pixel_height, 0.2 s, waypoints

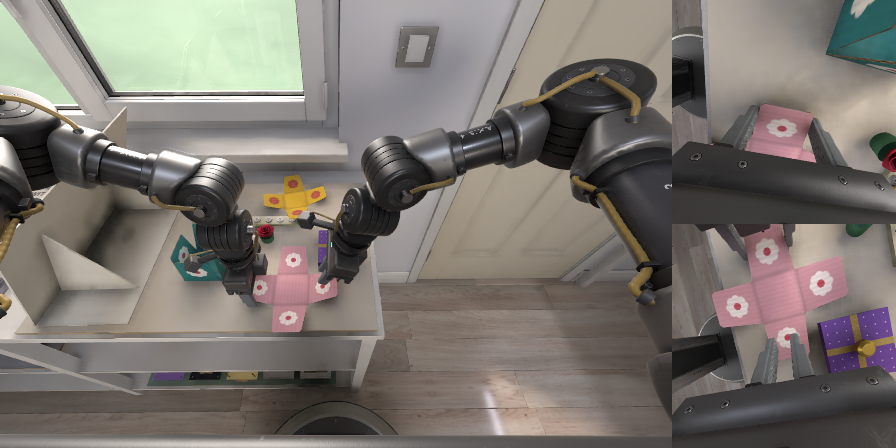R -25 517 295, -37 93 0, 1 0 100, 18. L -186 574 295, 0 100 0, -2 0 100, 65. Base. Head 0 50. Camera 598, 0 77 64, 100 0 0

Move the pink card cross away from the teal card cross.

R323273081500500500500 L253286024500501500512 E499500
